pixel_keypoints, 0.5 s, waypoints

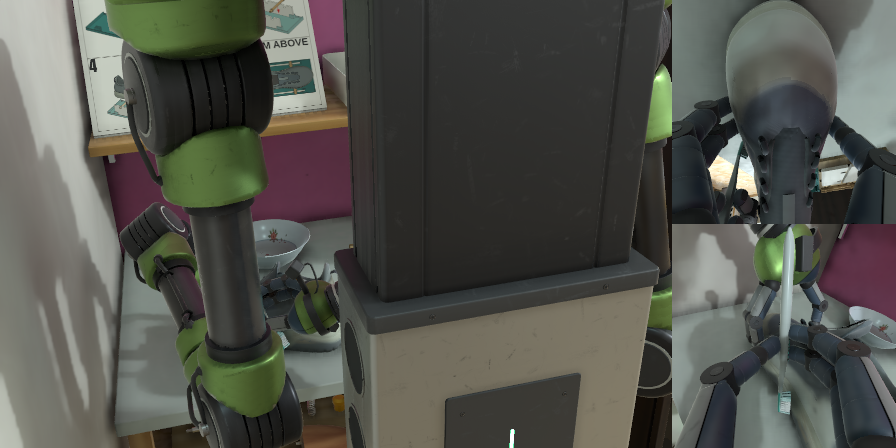R -120 127 1143, -78 2 62, 46 -66 59, 4, tips 0 -11 145, 12 12 146, -12 9 145. L -171 153 1223, 40 78 47, 7 -54 84, 82, tips 0 49 145, 12 -53 147, -12 -47 146. Base. Camera 1458, -5 -90 -42

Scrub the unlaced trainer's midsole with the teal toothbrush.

R522619500456625494461611492t500520489i500484492m500489495 L364553499403609495394659505t500475497i500519500m500521498
